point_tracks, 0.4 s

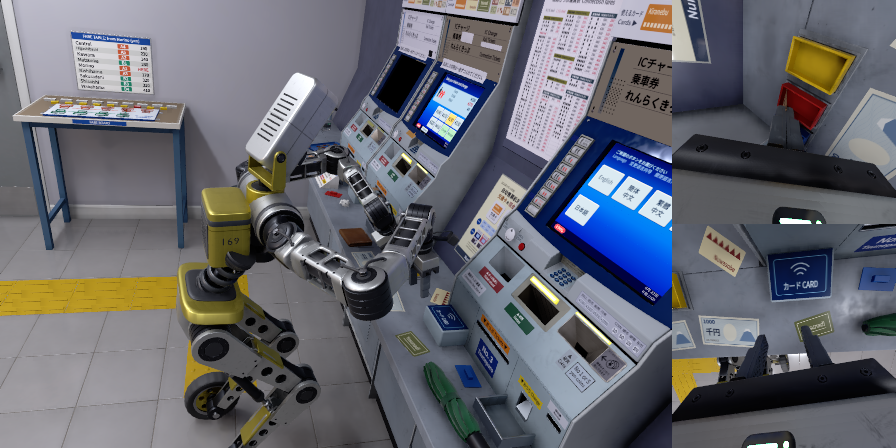R 214 162 1185, 8 86 51, 36 45 -81, 47. L 218 87 1507, 46 61 64, -83 54 8, 0. Base. Camera 778, 11 -89 -44
0: (418.3, 247.1, 1.123)
1: (411.3, 278.3, 1.212)
2: (424.4, 293.0, 1.158)
10: (387.0, 227.3, 1.430)
11: (398.6, 251.1, 1.508)
12: (403.8, 247.8, 1.506)
base: (0.000, 0.000, 0.000)

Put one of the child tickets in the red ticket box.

0: (418.3, 247.1, 1.124)
1: (411.3, 278.3, 1.212)
2: (424.4, 293.0, 1.158)
10: (386.6, 228.1, 1.432)
11: (398.2, 251.8, 1.510)
12: (403.4, 248.5, 1.508)
